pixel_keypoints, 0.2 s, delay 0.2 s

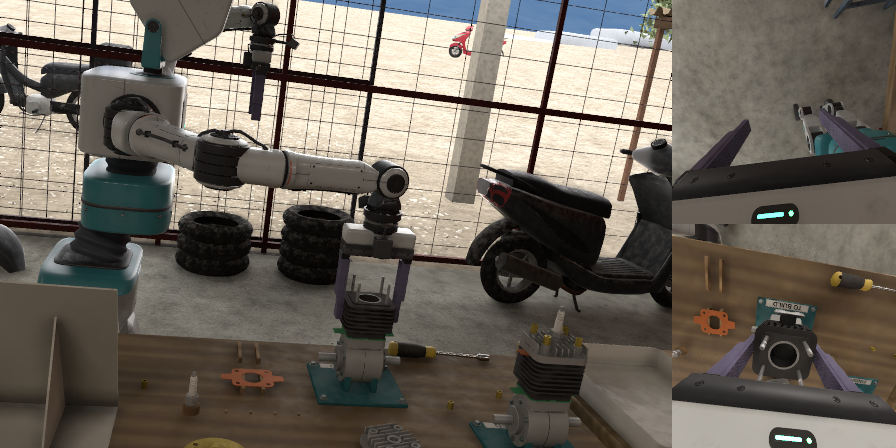R 57 167 1385, -14 96 25, 97 9 20, 97. L -221 -302 1996, -14 96 24, 16 26 -95, 128. Base. Camera 638, 14 -96 -24

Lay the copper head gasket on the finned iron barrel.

R539539500491625497566633502 L423266500 B500500500
